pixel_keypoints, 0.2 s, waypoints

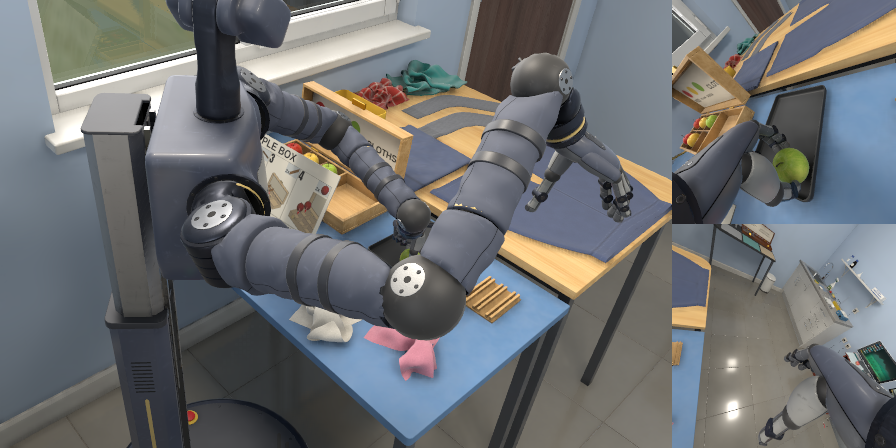R 343 -28 951, -7 80 60, 99 0 11, 96, tips 15 -12 123, 21 106 124, 4 106 125, -13 107 122, -28 104 102. L 185 79 1608, -7 80 60, -15 58 -80, 47, tips 15 -16 124, 24 -78 125, 6 -79 125, -9 -40 60, -21 -39 54. Base. Camera 1061, 7 -80 -60

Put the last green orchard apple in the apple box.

R758362499 L582483496574551500575532493t501489499i499507499m500506499r500499498l500499498 B500500500
